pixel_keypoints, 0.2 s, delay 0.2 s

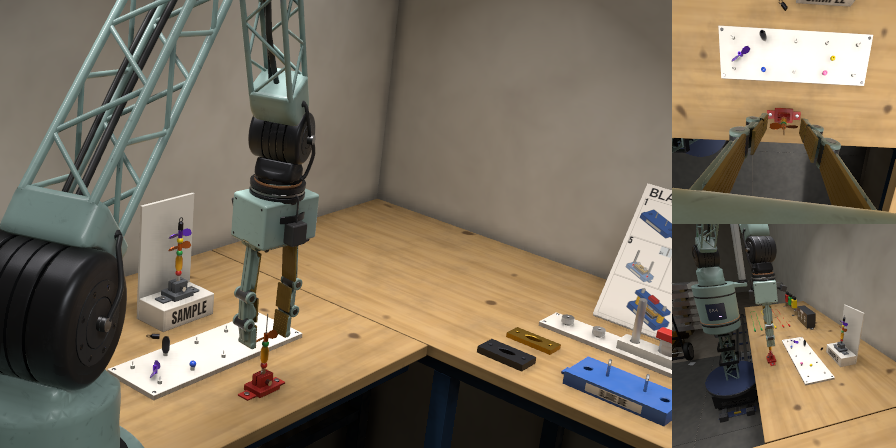R -119 173 1883, -10 93 35, 71 -18 68, 64. Base. Camera 940, 9 -93 -34

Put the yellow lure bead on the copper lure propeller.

R435541499409649498448629500 B500500500
